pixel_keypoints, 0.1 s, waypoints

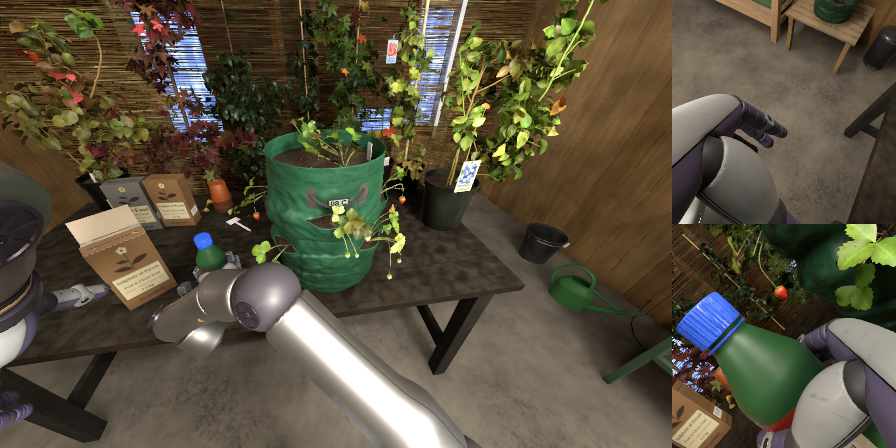R -380 118 700, -76 -24 61, 64 -44 62, 54, tips 17 19 136, 26 90 137, 5 88 138, -16 93 134. L -338 135 273, -24 28 93, 51 -78 37, 106, tips 17 12 136, 28 -115 137, 5 -116 138, -18 -116 134. Camera 660, 0 -81 -59

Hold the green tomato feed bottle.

R393580497364566501383549490t503536490i498482498m500485496r500495499 L101716500259601497161751503t500494501i499506501m500506500r501506500
